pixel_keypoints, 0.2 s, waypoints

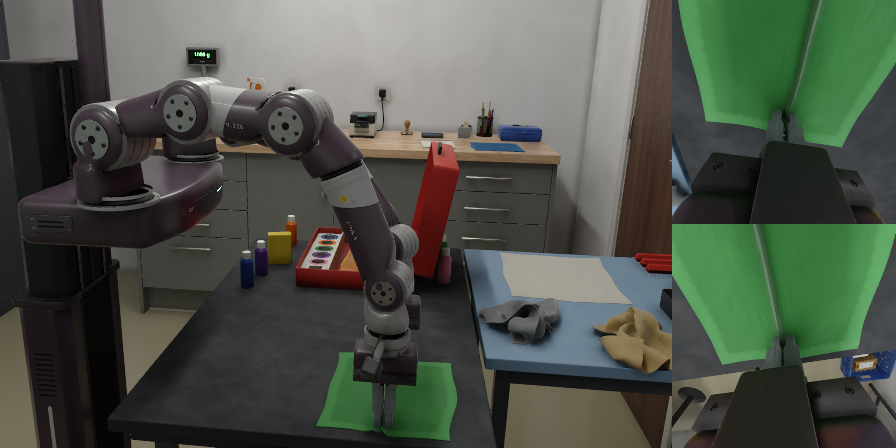R 74 304 1013, -2 96 28, 99 5 -12, 6. L 104 252 1197, -1 96 27, -99 -4 12, 9. Base. Camera 586, 1 -96 -28

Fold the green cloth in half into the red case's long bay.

R549687501540788500553790501 L557613501549701501561703502 B500500500
